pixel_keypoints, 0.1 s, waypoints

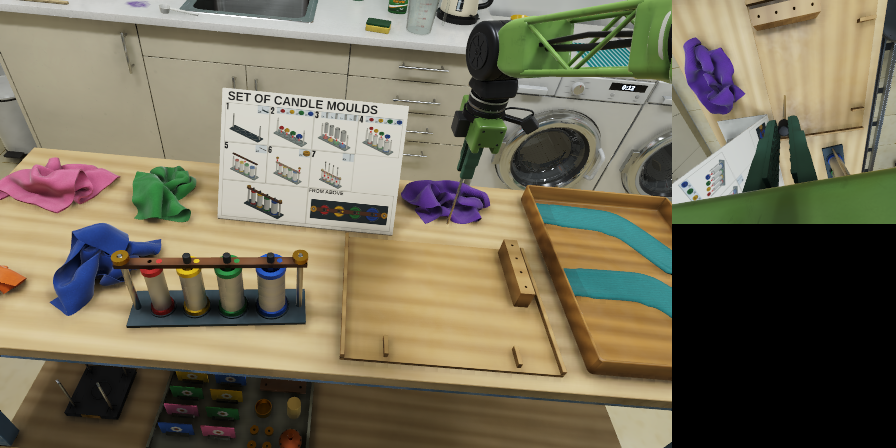R 243 -92 870, -7 73 68, 4 69 -73, 13. Base. Camera 760, 8 -73 -68

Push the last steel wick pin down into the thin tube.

R617335481601416478603425488 B500500500
